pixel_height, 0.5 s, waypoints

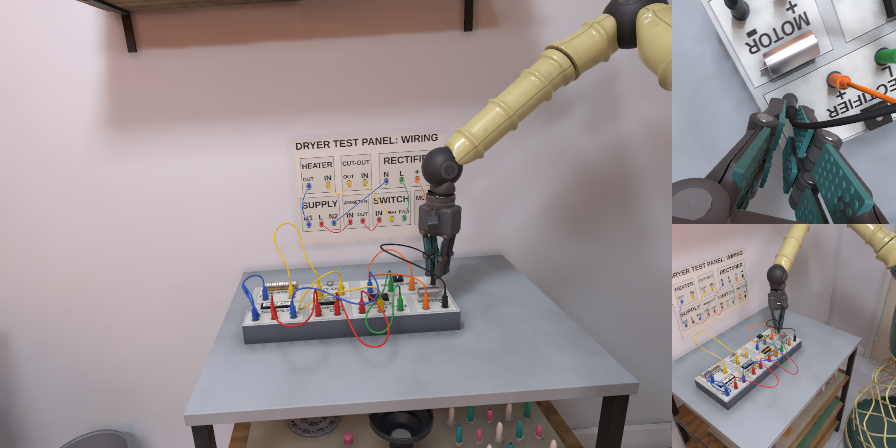R 209 410 921, -4 100 -3, -75 -1 66, 10. Camera 499, -2 30 95, 100 6 0

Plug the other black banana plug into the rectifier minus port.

R436269083513500489490
